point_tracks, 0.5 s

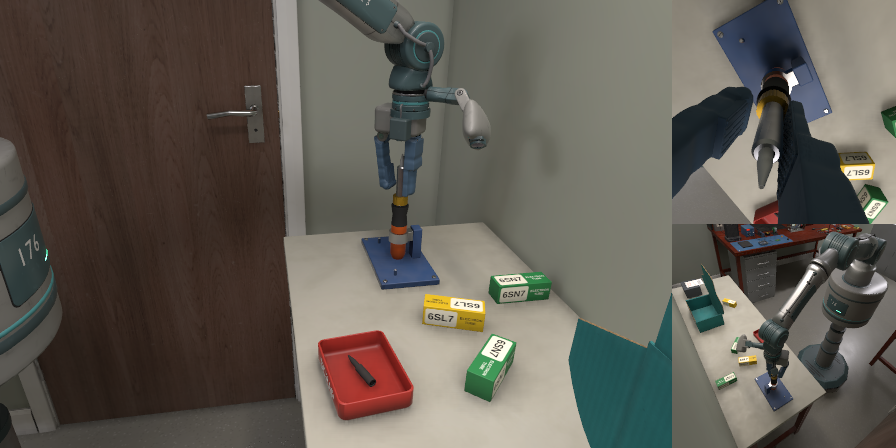R 129 -67 895, 1 91 42, 83 23 -51, 26. Camera 478, -1 -91 -42
0: (408.4, 122.2, 0.845)
1: (393.7, 184.4, 0.907)
2: (416.2, 189.1, 0.883)

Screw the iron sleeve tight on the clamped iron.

0: (408.1, 121.0, 0.856)
1: (394.8, 187.2, 0.895)
2: (414.4, 182.7, 0.916)
